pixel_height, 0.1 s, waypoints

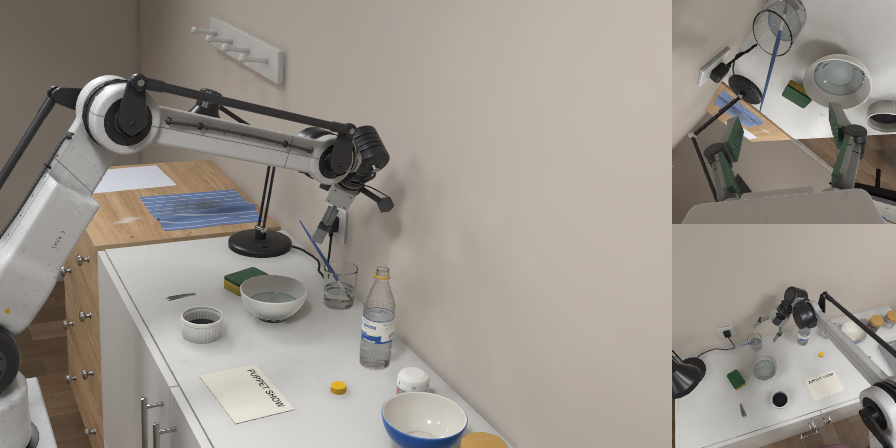R 19 685 1823, -28 79 54, -24 48 -84, 100. Camera 925, 2 36 93, 100 -6 0

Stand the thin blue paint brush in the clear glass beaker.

R324218240500499500500
